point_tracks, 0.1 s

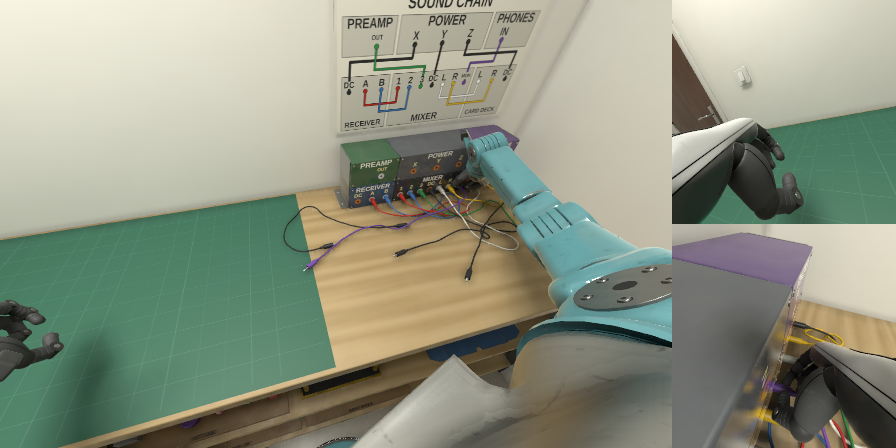R 393 -117 804, -34 31 89, 94 13 31, 1, tips 16 38 105, 18 62 109, 7 45 63. L -444 164 387, 3 29 96, 76 62 -21, 12, tips 17 -28 107, 17 -66 108, 6 -44 74. Base. Head -33 45. Camera 509, 0 -71 -71
0: (489.5, 168.1, 0.697)
1: (454.0, 186.3, 0.801)
2: (459.0, 187.5, 0.807)
3: (0.016, 0.038, 0.105)
4: (0.018, 0.062, 0.109)
5: (0.007, 0.045, 0.063)
10: (-73.2, 341.3, 0.272)
11: (55.4, 335.6, 0.384)
12: (44.7, 321.2, 0.391)
13: (0.017, -0.028, 0.107)
14: (0.017, -0.066, 0.108)
15: (0.006, -0.044, 0.074)
base: (0.000, 0.000, 0.000)
head: (-0.577, 0.785)

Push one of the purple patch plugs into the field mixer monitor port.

0: (493.2, 160.4, 0.681)
1: (455.9, 179.8, 0.784)
2: (461.7, 181.2, 0.791)
3: (0.016, 0.033, 0.105)
4: (0.018, 0.064, 0.107)
5: (0.007, 0.044, 0.064)
10: (-73.6, 341.1, 0.272)
11: (55.2, 335.4, 0.384)
12: (44.6, 321.0, 0.390)
head: (-0.579, 0.785)
